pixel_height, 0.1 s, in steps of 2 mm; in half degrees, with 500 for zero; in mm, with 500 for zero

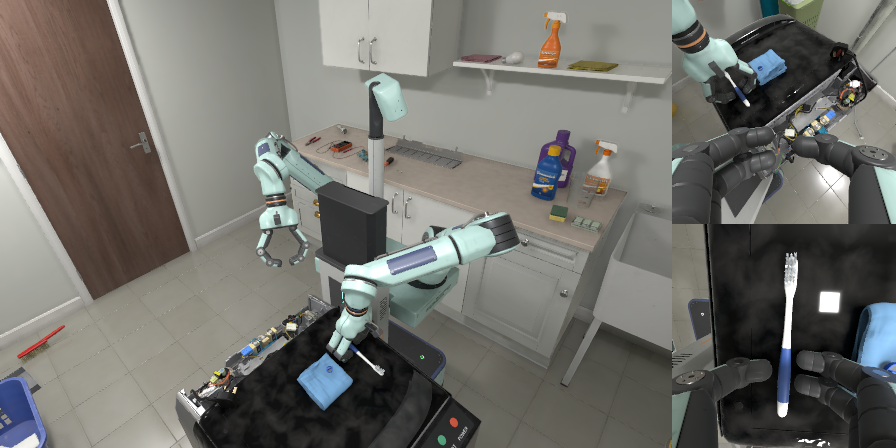R -9 893 730, -12 99 11, -69 0 -72, 26, tips 0 -25 159, 15 23 160, -15 23 160. L -189 691 873, 9 88 -46, -98 -1 -21, 20, tips 0 22 159, 15 -21 160, -15 -21 160. Camera 1869, -3 54 84, 100 6 0

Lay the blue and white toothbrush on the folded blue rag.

R350346488500500500501t500500500i500500500m500501501 L285264589500500500501t500500500i500500500m500500500
